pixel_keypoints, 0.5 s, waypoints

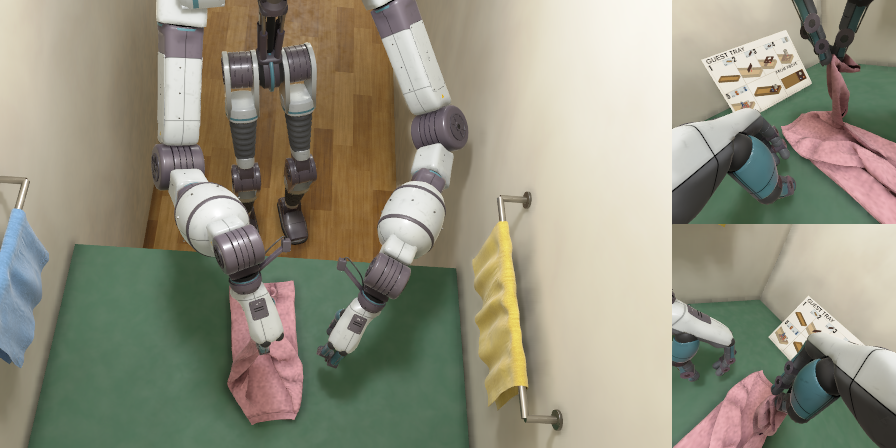R -154 244 1382, -11 46 88, 34 85 -40, 0, tips 21 43 152, 35 56 153, 6 57 153. L -18 283 1530, -36 36 86, 28 -84 47, 30, tips 21 -33 153, 30 -83 155, 6 -83 155. Base. Camera 2385, 11 -45 -88

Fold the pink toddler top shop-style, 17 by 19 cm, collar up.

R431638500429658500432671500t503522493i493488494m500495497 L510656500496656501489688499t500500500i500500500m500499500
